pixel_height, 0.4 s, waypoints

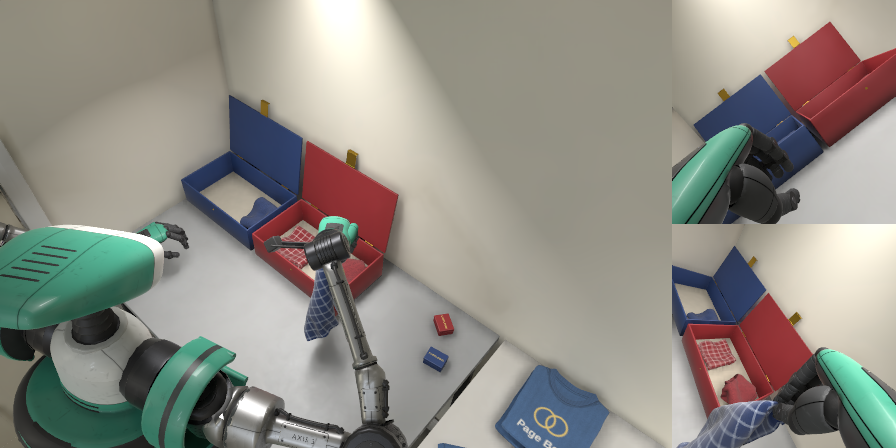R -20 844 717, 3 98 20, 12 -20 97, 0, tips 13 41 125, 17 52 126, 4 48 126, -12 47 122, -27 49 109. L -447 1098 947, 46 84 29, -67 54 -50, 20, tips 15 -29 124, 21 -64 126, 4 -65 125, -13 -65 122, -28 -66 109. Base. Camera 1205, -1 73 69, 100 1 0

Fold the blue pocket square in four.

R312243362500493500500t505526489i502484494m501493497r500501500l500500500 L179248107500500500501t500500501i500500500m500500499r500500500l500500500
